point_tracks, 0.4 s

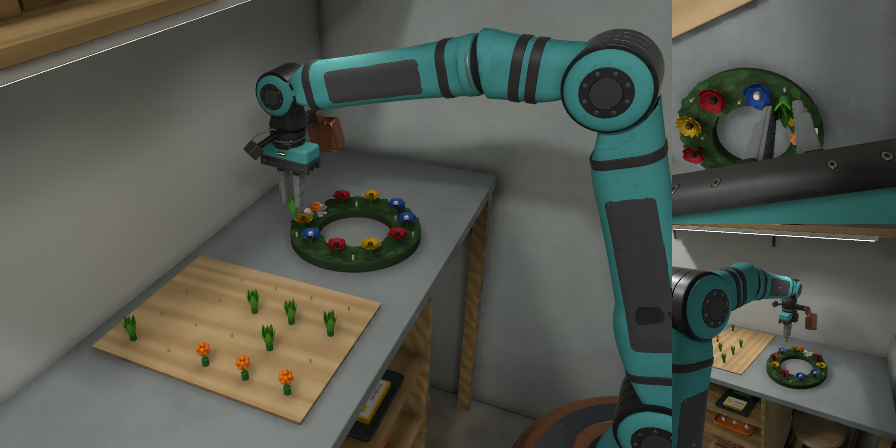R -86 -51 1240, 3 86 50, -84 -25 48, 20. Camera 692, -4 -86 -51
0: (287.9, 141.8, 1.180)
1: (300.3, 200.0, 1.230)
2: (284.1, 195.3, 1.250)

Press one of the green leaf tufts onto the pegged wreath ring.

0: (288.5, 141.9, 1.183)
1: (297.4, 198.8, 1.238)
2: (289.2, 196.5, 1.248)
